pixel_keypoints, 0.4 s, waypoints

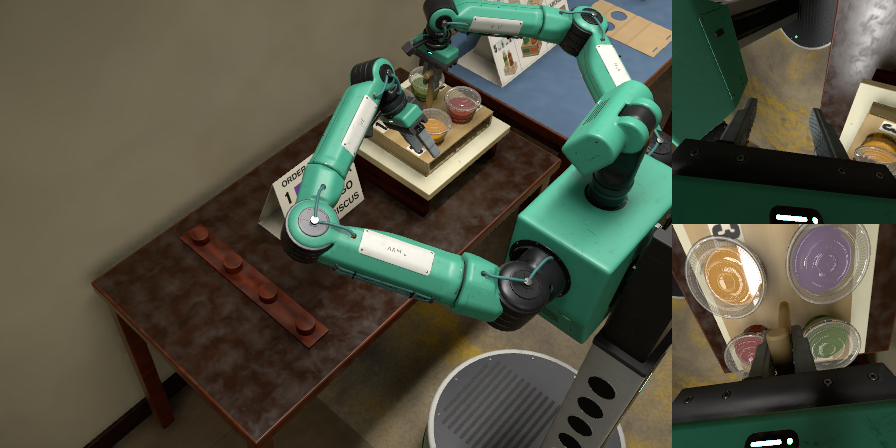R 247 -369 1920, 0 64 77, -72 -53 44, 17. L 196 -166 1624, 58 65 49, -45 -25 86, 59. Base. Camera 1526, 0 -64 -77

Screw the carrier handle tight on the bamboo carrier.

R599230500605296496583278504 L559327500578382500599390500
